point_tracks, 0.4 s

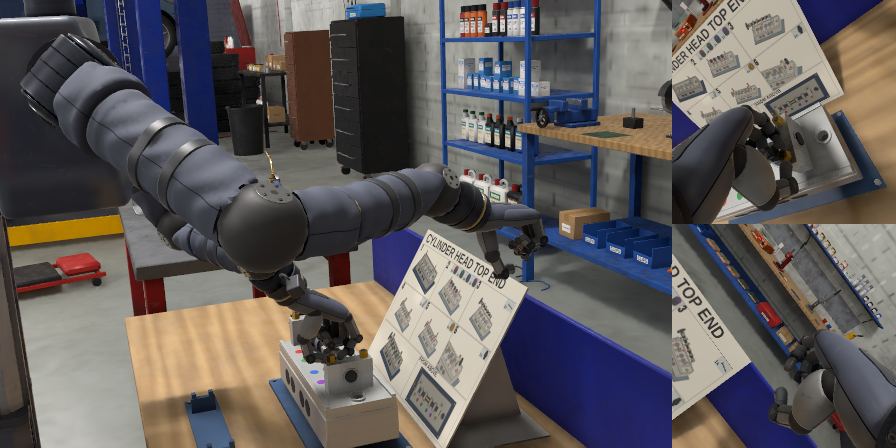R 277 66 1190, 43 85 30, 70 -52 49, 12, tips 17 28 107, 17 66 108, 6 43 74, -9 40 66, -21 39 59. L -7 227 1310, 6 97 22, -91 14 -40, 8, tips 17 -31 106, 18 -63 108, 6 -43 74, -10 -41 66, -21 -39 60. Base. Camera 1452, -5 -97 -23
0: (491.1, 197.8, 1.155)
1: (514.4, 273.1, 1.183)
2: (526.8, 261.5, 1.198)
3: (0.017, 0.028, 0.107)
4: (0.017, 0.066, 0.108)
5: (0.006, 0.043, 0.074)
6: (-0.009, 0.040, 0.066)
7: (-0.021, 0.039, 0.059)
10: (326.1, 291.9, 1.283)
11: (322.7, 363.5, 1.304)
12: (338.1, 359.9, 1.315)
13: (0.017, -0.031, 0.106)
14: (0.018, -0.063, 0.108)
15: (0.006, -0.043, 0.074)
16: (-0.010, -0.041, 0.066)
17: (-0.021, -0.039, 0.060)
base: (0.000, 0.000, 0.000)

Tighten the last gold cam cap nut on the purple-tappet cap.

0: (491.3, 198.1, 1.155)
1: (514.5, 273.5, 1.183)
2: (526.9, 261.9, 1.198)
6: (-0.010, 0.040, 0.066)
10: (325.8, 292.0, 1.281)
11: (324.7, 364.1, 1.300)
12: (335.1, 358.9, 1.319)
14: (0.018, -0.058, 0.108)
15: (0.006, -0.044, 0.074)
17: (-0.021, -0.039, 0.059)
